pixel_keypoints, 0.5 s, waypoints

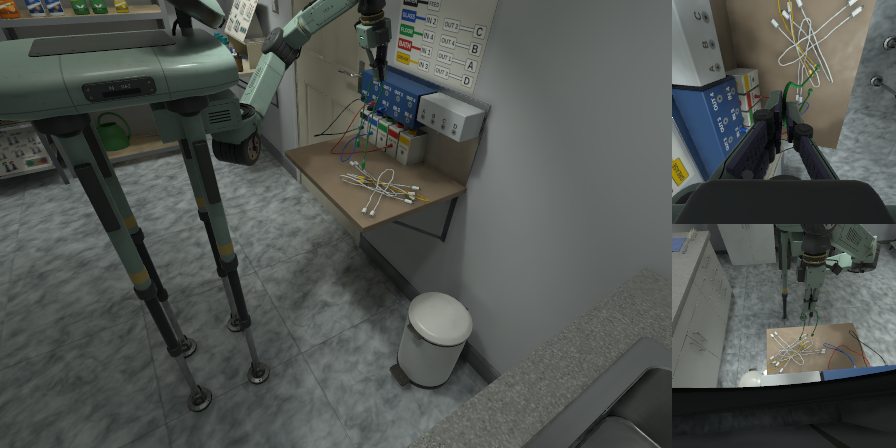R 129 -456 1044, 19 67 71, -84 49 -24, 4. Base. Camera 1495, 2 -78 -63

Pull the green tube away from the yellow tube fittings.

R561230575566285568562288570
